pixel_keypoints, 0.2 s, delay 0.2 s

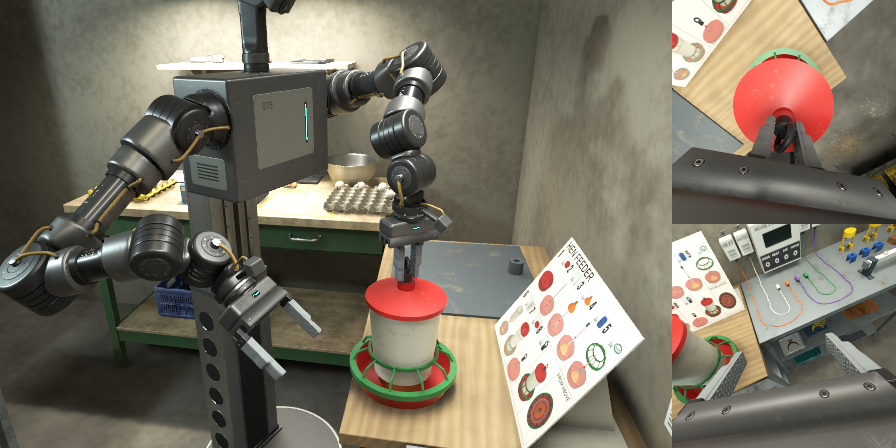R -65 201 776, 72 69 -9, -42 33 -85, 110. L 145 99 986, 1 93 36, -91 16 -39, 25. Base. Camera 713, -1 -93 -36

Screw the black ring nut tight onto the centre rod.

R407608499 L571491502561570519577576484 B500500500
